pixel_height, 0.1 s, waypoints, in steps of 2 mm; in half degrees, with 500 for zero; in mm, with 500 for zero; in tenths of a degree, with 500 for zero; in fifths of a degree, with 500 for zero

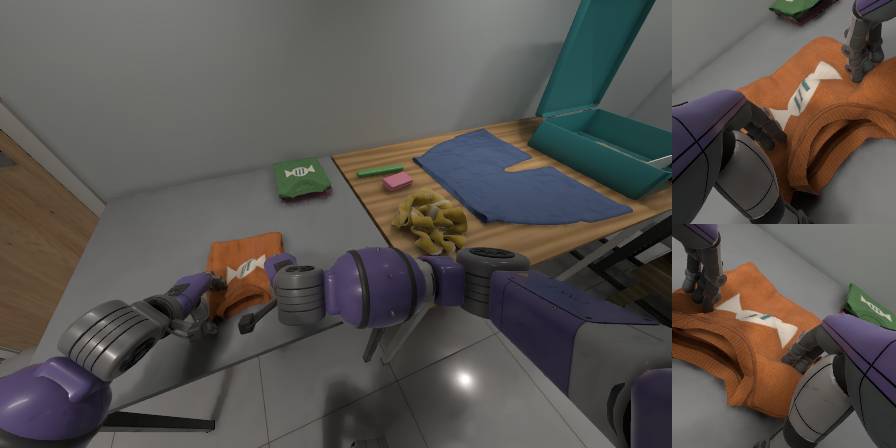R -129 480 243, -11 99 6, -43 -11 90, 80, tips 15 0 125, 21 95 125, 4 95 125, -13 95 121. L -260 481 202, 7 100 6, 17 5 -98, 79, tips 15 0 125, 21 -94 126, 4 -94 125, -12 -94 122. Base. Head -11 47. Camera 1283, 0 73 68, 100 0 0

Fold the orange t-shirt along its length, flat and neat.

R279288402501500501499t500500500i500500500m500499500r500501500 L217306400501500500499t500499500i500502500m500500500r500501500 B488498499 E501500
